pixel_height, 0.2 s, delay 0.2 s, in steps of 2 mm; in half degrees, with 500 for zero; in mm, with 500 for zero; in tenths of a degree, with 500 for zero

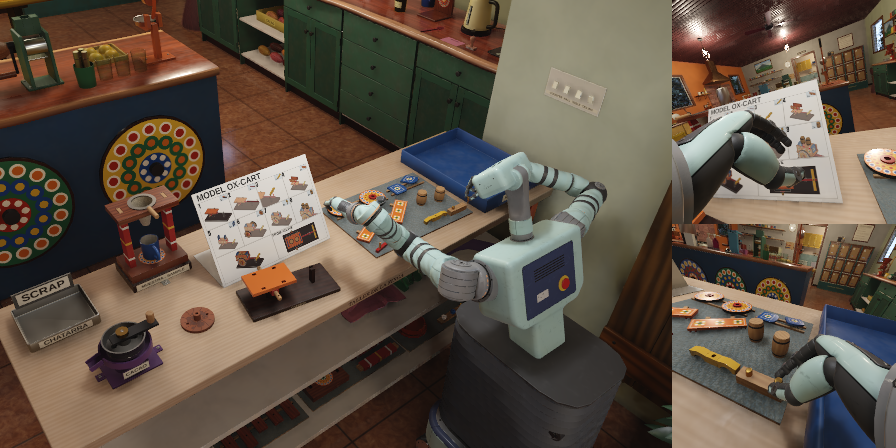R 540 1215 1815, -47 81 -34, -59 0 81, 1, tips 13 29 104, 13 49 106, 5 37 58. L 50 1091 1527, -10 76 64, 87 38 -32, 30, tips 13 -18 104, 18 -60 105, 3 -60 105. Base. Camera 2088, 2 60 80, 100 -4 0

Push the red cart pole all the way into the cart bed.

R463196433498500500499t500504499i501496499m500500501 L337209498500500500501t500500500i500500500m500500500 B500500500
